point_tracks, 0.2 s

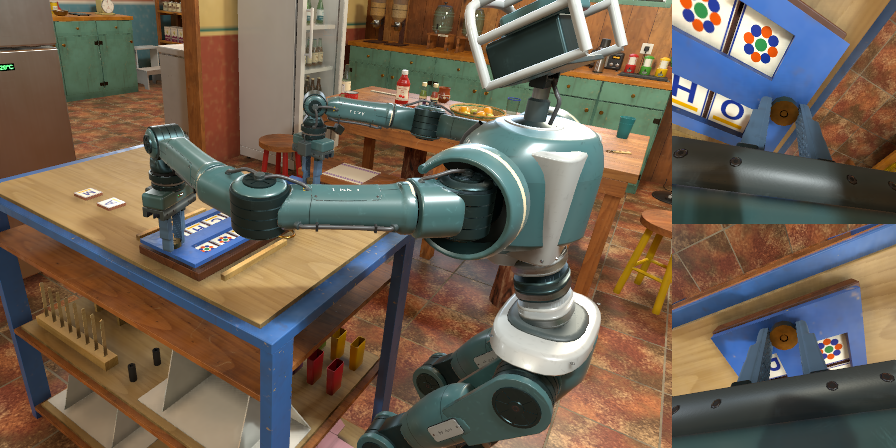R -68 -126 1376, -7 90 44, 76 33 -55, 27. L -330 35 1006, -7 90 44, -30 40 -87, 28. Base. Camera 557, 7 -90 -43
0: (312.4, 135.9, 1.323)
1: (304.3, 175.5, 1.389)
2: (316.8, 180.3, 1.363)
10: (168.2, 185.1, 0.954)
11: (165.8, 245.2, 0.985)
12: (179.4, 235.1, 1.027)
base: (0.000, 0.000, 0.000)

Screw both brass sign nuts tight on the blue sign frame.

0: (312.4, 135.9, 1.323)
1: (305.9, 175.9, 1.387)
2: (315.1, 179.9, 1.364)
10: (168.1, 185.1, 0.954)
11: (167.2, 244.1, 0.989)
12: (178.1, 236.1, 1.022)
